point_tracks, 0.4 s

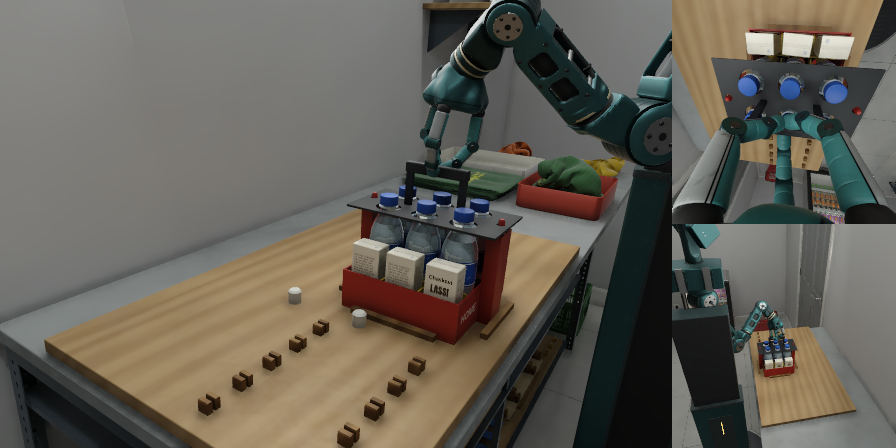R 165 -93 833, -17 93 34, 46 38 -81, 4, tips 0 -6 147, 6 3 149, -16 9 152. Base. Camera 434, 3 -95 -32
0: (456.7, 89.4, 0.793)
1: (433.3, 163.0, 0.843)
2: (442.6, 167.4, 0.823)
3: (0.000, -0.006, 0.147)
4: (0.006, 0.003, 0.149)
5: (-0.016, 0.009, 0.152)
base: (0.000, 0.000, 0.000)

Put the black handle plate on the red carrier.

0: (456.6, 95.2, 0.795)
1: (428.4, 166.0, 0.856)
2: (447.7, 175.3, 0.815)
3: (0.000, 0.014, 0.132)
4: (-0.025, -0.015, 0.119)
5: (0.024, -0.013, 0.119)
